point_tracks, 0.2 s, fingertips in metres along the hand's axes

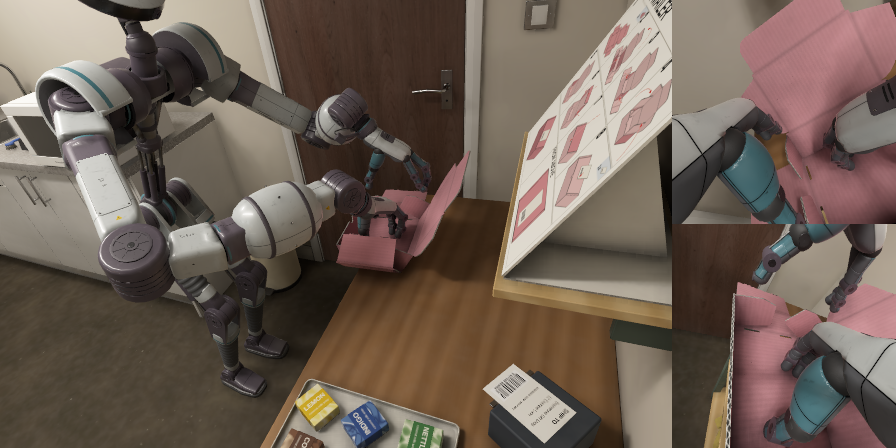R 125 40 1148, 16 80 58, 77 -47 44, 76, tips 21 10 153, 30 106 154, 6 106 154. L 171 -109 1184, 16 80 57, -94 -5 33, 119, tips 22 20 148, 30 -134 152, 6 -136 151. Base. Camera 1576, -16 -80 -58
0: (375.9, 201.4, 1.079)
1: (367.8, 246.4, 1.128)
2: (393.0, 229.4, 1.169)
3 thumb: (0.021, 0.010, 0.153)
4 index: (0.030, 0.106, 0.154)
5 middle: (0.006, 0.106, 0.154)
10: (391.7, 145.9, 1.115)
11: (371.5, 184.1, 1.207)
12: (420.2, 184.8, 1.161)
13 thumb: (0.022, 0.020, 0.148)
14 index: (0.030, -0.134, 0.152)
15 middle: (0.006, -0.136, 0.151)
base: (0.000, 0.000, 0.000)

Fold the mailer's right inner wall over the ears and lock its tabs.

0: (377.3, 205.6, 1.086)
1: (369.0, 250.1, 1.135)
2: (394.0, 233.0, 1.177)
5 middle: (0.006, 0.105, 0.155)
10: (393.0, 148.0, 1.118)
11: (372.4, 185.6, 1.211)
12: (421.0, 187.0, 1.165)
13 thumb: (0.022, 0.019, 0.149)
14 index: (0.030, -0.140, 0.149)
